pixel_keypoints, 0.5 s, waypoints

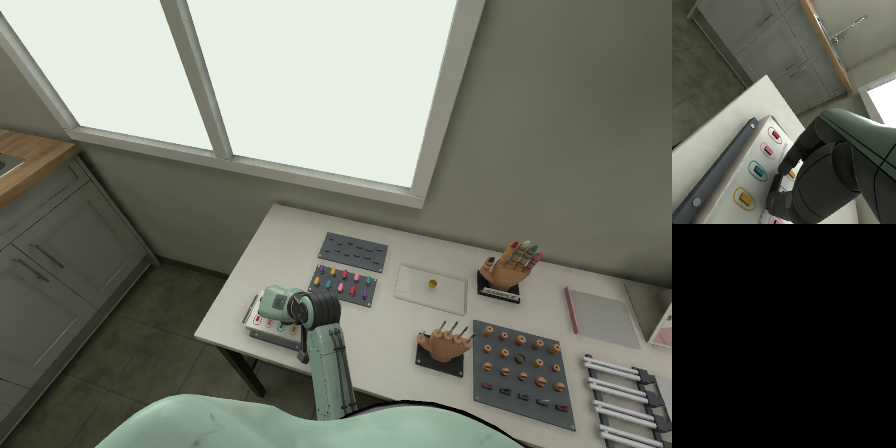R -141 247 841, 6 37 93, -96 -24 16, 13, tips 20 34 149, 21 79 151, 8 54 78, -13 51 70. Base. Head 41 49. Camera 847, 0 -66 -75

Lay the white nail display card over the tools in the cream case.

R439618516452632511446629509t501506499i501493499m500500500r500500500 B500500500 E499500
